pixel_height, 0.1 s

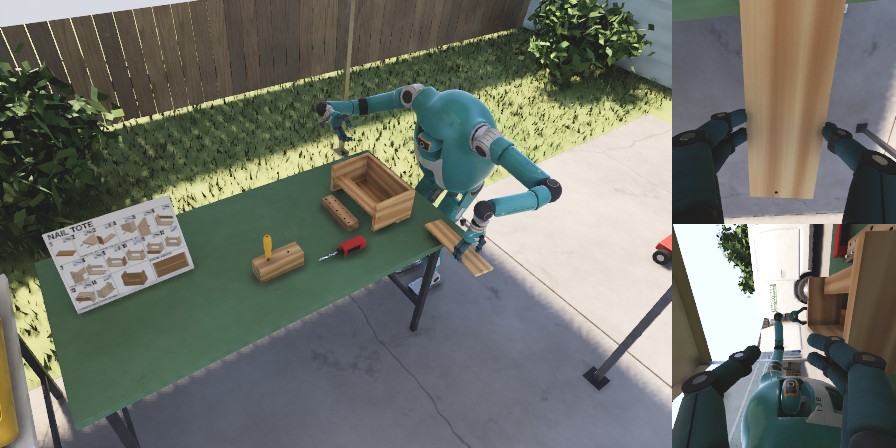R 114 1104 1805, 52 0 -85, -1 100 -1, 52, tips 0 -35 146, 12 33 147, -12 34 147. L 592 1293 1237, 0 100 0, 90 0 44, 79, tips 0 50 145, 12 -46 146, -12 -46 146. Base. Camera 1359, 3 68 73, 100 -5 0

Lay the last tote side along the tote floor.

R348132259492500514534t500480500i500521500m500520500 L463247088507500504484t500453487i500538491m500539492 B500500500
